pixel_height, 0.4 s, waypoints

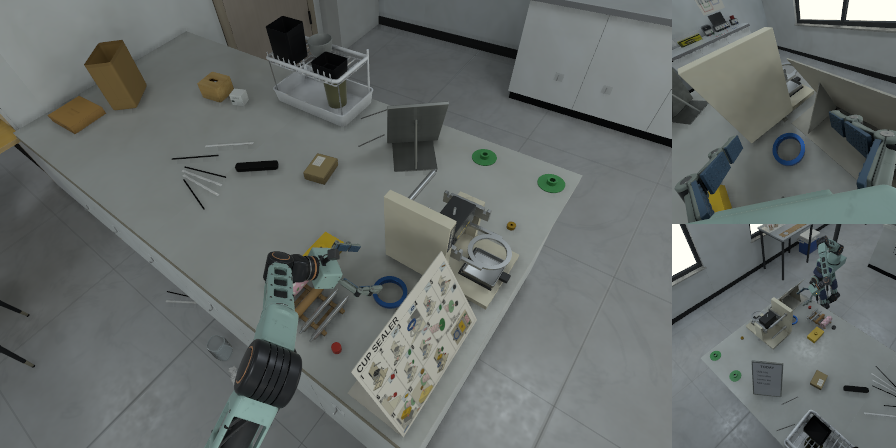R -20 988 616, 78 55 29, 35 0 -94, 138. Base. Camera 1243, -9 78 62, 99 11 0

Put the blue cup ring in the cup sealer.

R380282103500499499500
